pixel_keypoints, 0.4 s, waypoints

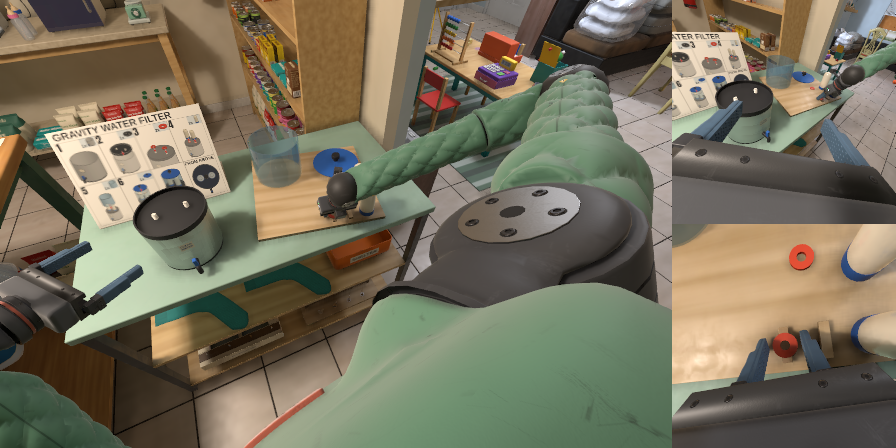R -9 -39 933, -14 23 96, 96 -22 19, 44. L -407 66 510, 34 -51 79, 92 33 -19, 110. Base. Camera 732, 0 -63 -78

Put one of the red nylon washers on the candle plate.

R501464500493482504499479496 L193628499302573499246534499 B499500500
